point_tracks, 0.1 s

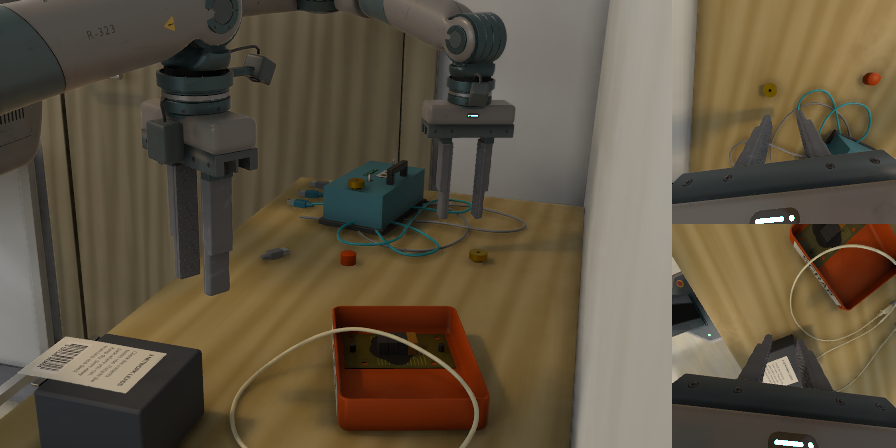R -134 49 814, -2 94 34, 67 27 -69, 42. L 190 -22 1250, -3 94 34, -99 2 -13, 42. Base. Camera 466, 2 -94 -34
0: (196.8, 155.5, 0.773)
1: (184.3, 262.5, 0.835)
2: (218.4, 281.5, 0.792)
10: (465.5, 132.0, 1.209)
11: (439.1, 208.7, 1.246)
12: (478.6, 208.2, 1.254)
base: (0.000, 0.000, 0.000)

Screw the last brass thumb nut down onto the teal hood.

0: (196.8, 155.9, 0.772)
1: (184.2, 262.9, 0.835)
2: (218.4, 282.0, 0.792)
10: (482.5, 154.4, 1.183)
11: (456.7, 233.4, 1.216)
12: (494.6, 230.1, 1.233)
